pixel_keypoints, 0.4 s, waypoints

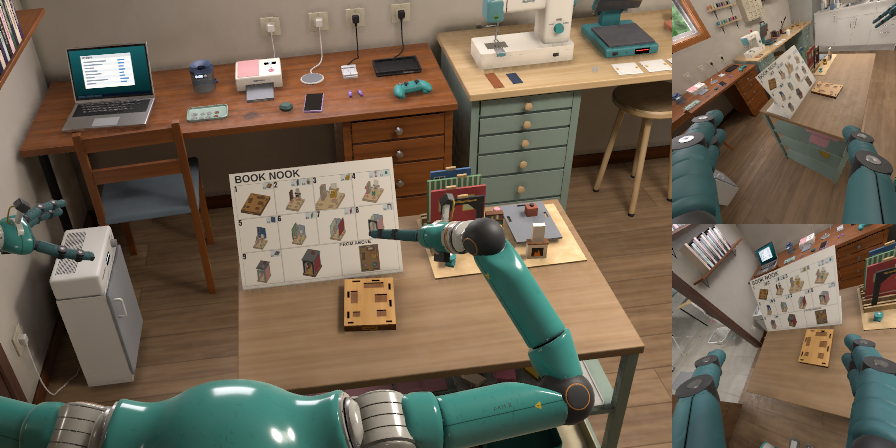R 144 26 1524, -48 0 88, 87 8 48, 126, tips 0 -75 146, 12 74 147, -12 74 147. L -533 15 1530, 69 -6 72, 58 65 -50, 126, tips 0 75 145, 12 -74 147, -12 -74 147. Base. Camera 2152, -7 -80 -59

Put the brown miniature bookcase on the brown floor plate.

R606519500540513500600521500 L177516500 B490430569
